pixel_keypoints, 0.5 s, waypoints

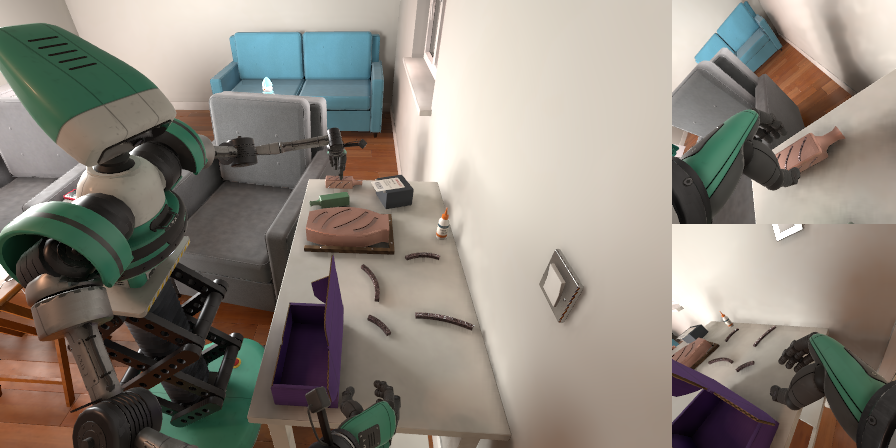R 53 307 660, -9 -4 100, 99 -9 8, 36, tips 15 22 124, 21 72 126, 4 73 125, -12 73 122, -28 75 109. L 24 -214 1491, 2 79 61, -8 61 -79, 57, tips 15 -12 124, 21 -83 125, 4 -86 125, -12 -85 122, -28 -87 109. Base. Camera 803, -2 -79 -61

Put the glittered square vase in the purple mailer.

R541806500514749500540744499t500500500i500500500m500500500r500500500l500500500 L504397518504444515505427520t500502500i501500500m500503500r500501500l500501501 B500500500
